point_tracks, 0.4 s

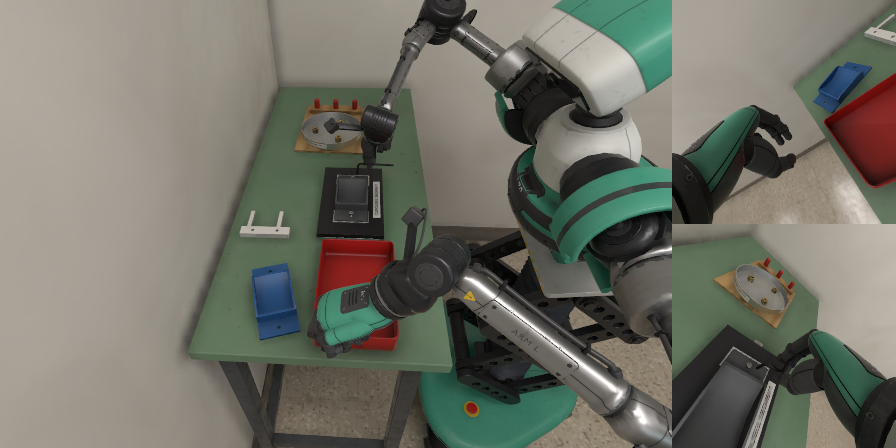R 87 -159 1014, 3 66 75, 7 -75 66, 0, tips 15 39 124, 24 54 125, 6 54 126, -10 43 56, -22 41 51. L 13 167 578, 2 71 70, 100 4 -7, 21, tips 15 -29 124, 24 -65 125, 6 -64 125, -10 -40 66, -22 -39 60. Base. Camera 695, -2 -71 -71
0: (370.2, 121.7, 0.924)
1: (368.5, 163.9, 1.007)
2: (368.6, 158.9, 1.020)
3: (0.015, 0.039, 0.124)
4: (0.024, 0.054, 0.125)
5: (0.006, 0.054, 0.126)
6: (-0.010, 0.043, 0.056)
7: (-0.022, 0.041, 0.051)
10: (343.8, 287.8, 0.494)
11: (358.0, 337.0, 0.577)
12: (330.3, 335.4, 0.579)
13: (0.015, -0.029, 0.124)
14: (0.024, -0.065, 0.125)
15: (0.006, -0.064, 0.125)
16: (-0.010, -0.040, 0.066)
17: (-0.022, -0.039, 0.060)
base: (0.000, 0.000, 0.000)

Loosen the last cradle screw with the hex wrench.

0: (365.2, 124.5, 0.935)
1: (364.6, 166.4, 1.017)
2: (364.8, 161.5, 1.030)
3: (0.016, 0.054, 0.119)
4: (0.022, 0.046, 0.122)
5: (0.006, 0.046, 0.121)
10: (343.8, 287.7, 0.494)
11: (358.0, 336.9, 0.577)
12: (330.4, 335.2, 0.580)
14: (0.024, -0.064, 0.125)
15: (0.006, -0.065, 0.125)
